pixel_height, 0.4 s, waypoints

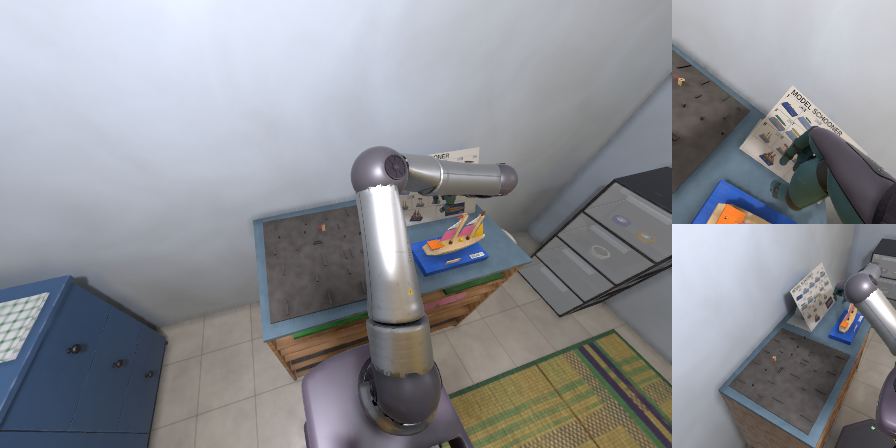R 351 549 583, 1 100 9, -26 -8 96, 12, tips 15 27 124, 15 66 126, 6 43 72, -10 40 65, -22 39 59. Base. Head -16 47. Camera 812, 0 74 67, 100 0 0

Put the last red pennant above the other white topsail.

R387203228498500501501t500500500i499500500m500500502r500500501l500500500 B500500500
